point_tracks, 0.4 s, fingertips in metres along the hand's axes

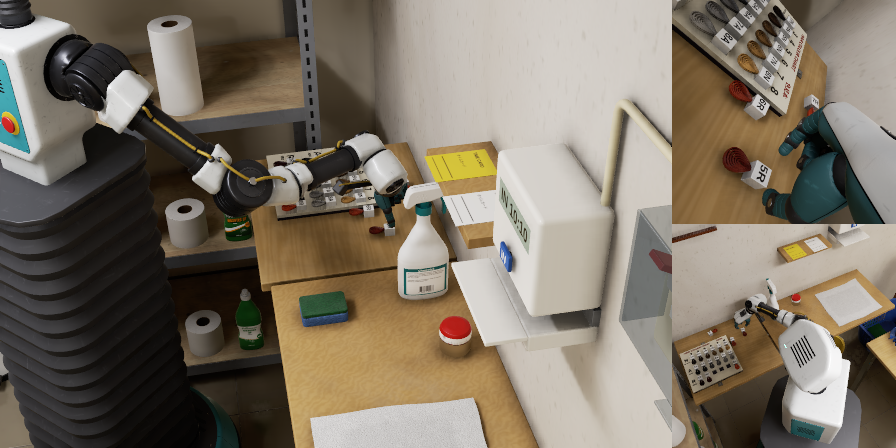R 122 -21 2118, 22 75 62, -8 -62 78, 24, tips 14 20 124, 16 73 126, 7 44 75, -10 40 66, -21 39 59. Base. Camera 2092, -5 -81 -58
0: (378.6, 172.7, 2.043)
1: (389.6, 219.8, 2.101)
2: (387.2, 208.1, 2.135)
3 thumb: (0.014, 0.020, 0.124)
4 index: (0.016, 0.073, 0.126)
5 middle: (0.007, 0.044, 0.075)
6 ring: (-0.010, 0.040, 0.066)
7 little: (-0.021, 0.039, 0.059)
base: (0.000, 0.000, 0.000)

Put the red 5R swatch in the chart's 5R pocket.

0: (378.4, 176.1, 2.049)
1: (389.4, 222.9, 2.107)
2: (386.7, 211.6, 2.140)
4 index: (0.015, 0.073, 0.125)
7 little: (-0.021, 0.040, 0.059)
